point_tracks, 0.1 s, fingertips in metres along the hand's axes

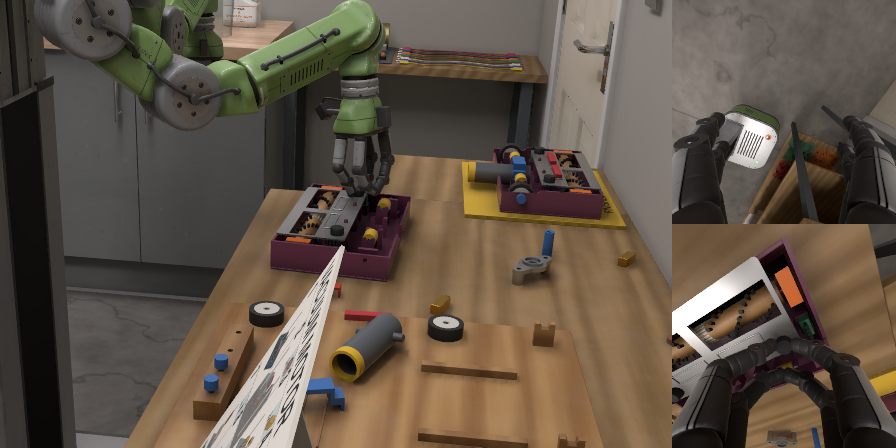R 48 -59 1488, 7 96 27, 61 -25 75, 12, tips 18 -14 146, 18 14 146, -18 5 142, -18 -5 143. L -285 -260 1928, -4 94 35, 95 -7 29, 126, tips 18 74 147, 18 -74 147, -18 -74 147, -18 74 147. Base. Camera 524, 4 -94 -35
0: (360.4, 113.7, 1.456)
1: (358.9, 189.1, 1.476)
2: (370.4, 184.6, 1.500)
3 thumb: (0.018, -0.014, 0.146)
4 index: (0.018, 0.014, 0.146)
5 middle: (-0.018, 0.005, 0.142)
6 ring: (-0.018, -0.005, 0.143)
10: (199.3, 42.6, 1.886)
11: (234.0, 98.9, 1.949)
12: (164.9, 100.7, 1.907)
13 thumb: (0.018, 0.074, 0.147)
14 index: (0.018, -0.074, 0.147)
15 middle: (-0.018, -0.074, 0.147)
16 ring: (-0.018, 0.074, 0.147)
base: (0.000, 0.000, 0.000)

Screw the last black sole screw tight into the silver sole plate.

0: (360.5, 113.4, 1.456)
1: (355.2, 188.0, 1.479)
2: (366.5, 186.9, 1.487)
3 thumb: (0.019, 0.016, 0.128)
4 index: (0.018, -0.028, 0.117)
5 middle: (-0.018, -0.028, 0.119)
6 ring: (-0.018, 0.028, 0.119)
10: (199.2, 42.9, 1.886)
11: (234.0, 99.1, 1.949)
12: (164.8, 101.0, 1.907)
